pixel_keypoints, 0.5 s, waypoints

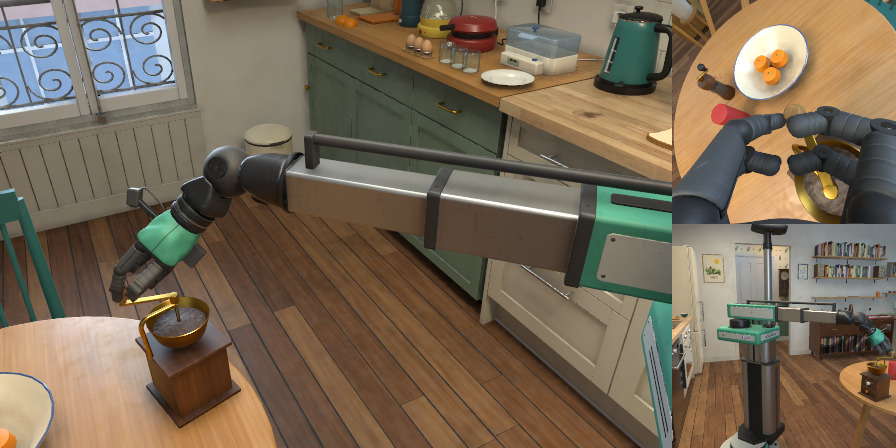R -318 101 854, -68 71 18, 8 -17 98, 0, tips 0 -6 148, 18 11 108, -18 11 108, -18 -11 108. Camera 1500, -2 -86 -52

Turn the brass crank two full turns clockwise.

R352479572301560573305557566t501506498i500501500m500500500r500500500
